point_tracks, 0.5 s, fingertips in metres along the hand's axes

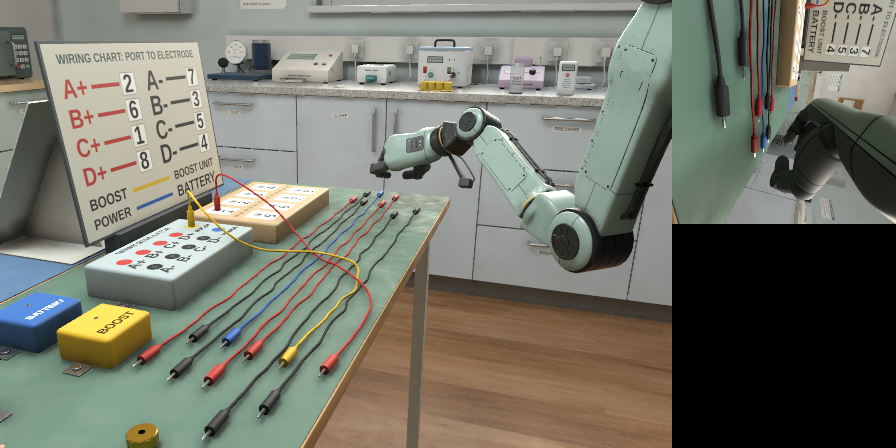R 140 -113 1363, -9 29 95, -100 -6 -8, 12, tips 22 34 128, 24 79 131, 7 52 89, -13 48 80. Base. Camera 1084, 1 -95 -30
0: (405.4, 154.0, 1.248)
1: (401.6, 175.0, 1.364)
2: (388.1, 174.1, 1.362)
3 thumb: (0.022, 0.034, 0.128)
4 index: (0.024, 0.079, 0.131)
5 middle: (0.007, 0.052, 0.089)
6 ring: (-0.013, 0.048, 0.080)
base: (0.000, 0.000, 0.000)

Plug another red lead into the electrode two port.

0: (406.5, 167.0, 1.258)
1: (401.7, 186.4, 1.374)
2: (389.2, 185.7, 1.371)
3 thumb: (0.022, 0.035, 0.128)
4 index: (0.024, 0.078, 0.131)
